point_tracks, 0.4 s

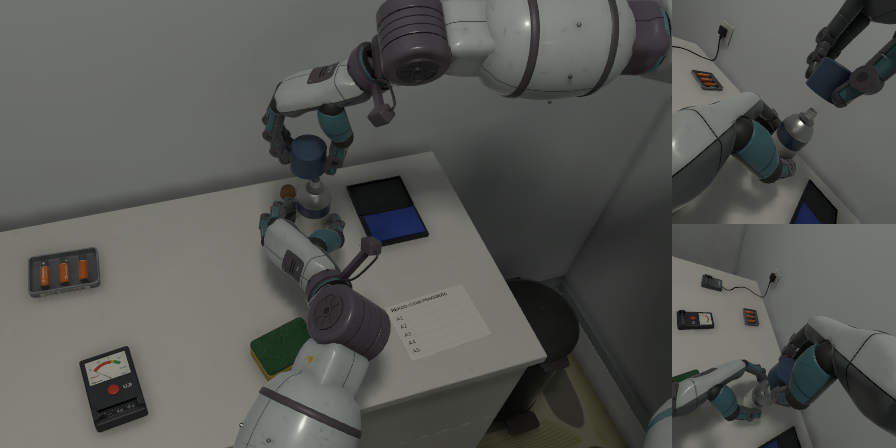R -43 -97 986, -8 63 78, -93 -32 16, 44, tips 21 21 153, 30 86 154, 5 85 154. L -35 -12 1096, 24 -40 88, 95 29 -13, 42, tips 22 -28 153, 30 -89 154, 6 -92 154. Camera 988, 8 -62 -78
0: (308.5, 88.8, 0.893)
1: (325.3, 161.4, 0.980)
2: (283.7, 147.8, 0.991)
3: (0.021, 0.021, 0.153)
4: (0.030, 0.086, 0.154)
5: (0.005, 0.085, 0.154)
10: (289.9, 248.0, 0.989)
11: (331.4, 220.9, 1.092)
12: (294.0, 209.5, 1.100)
13: (0.022, -0.028, 0.153)
14: (0.030, -0.089, 0.154)
15: (0.006, -0.092, 0.154)

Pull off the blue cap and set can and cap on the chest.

0: (241.6, 89.5, 0.901)
1: (259.6, 159.7, 0.990)
2: (228.4, 149.3, 0.999)
3: (0.022, 0.051, 0.147)
4: (0.029, 0.067, 0.149)
5: (0.006, 0.076, 0.151)
10: (288.7, 259.2, 1.011)
11: (325.1, 230.2, 1.114)
12: (297.3, 221.6, 1.120)
13: (0.024, -0.055, 0.146)
14: (0.030, -0.071, 0.150)
15: (0.006, -0.085, 0.152)
